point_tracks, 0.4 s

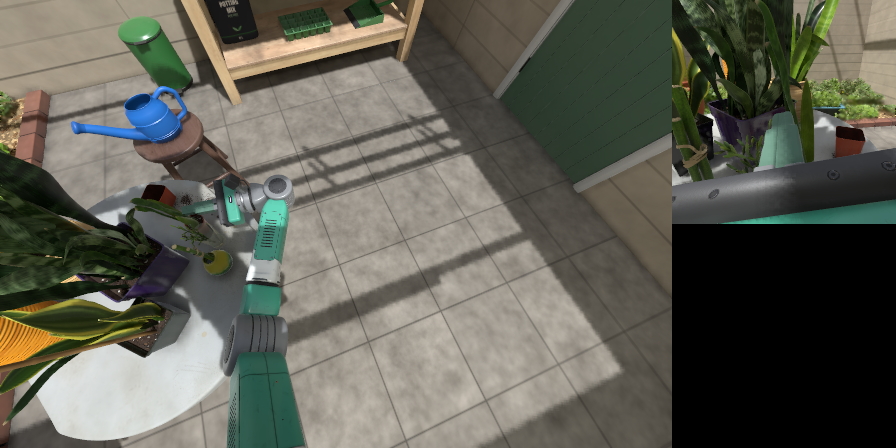R -362 -33 550, -96 21 -16, -23 -96 15, 0. Camera 1222, 0 -36 -93
0: (238.2, 199.9, 0.569)
1: (188.3, 213.4, 0.549)
2: (187.2, 205.6, 0.552)

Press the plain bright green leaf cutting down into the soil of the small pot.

0: (226.8, 204.9, 0.571)
1: (176.7, 218.4, 0.551)
2: (175.7, 210.7, 0.553)
